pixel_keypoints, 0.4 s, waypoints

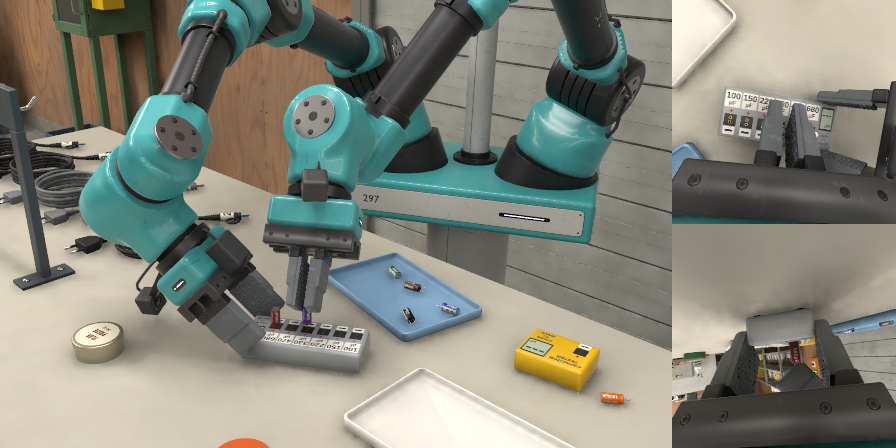R -86 104 781, 69 71 12, 25 -39 89, 54. L -32 77 757, -13 96 -24, -97 -8 21, 8. Camera 435, -1 -92 -39

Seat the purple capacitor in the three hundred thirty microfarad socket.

R341525500410665508429623492 L484452502459614501478616504
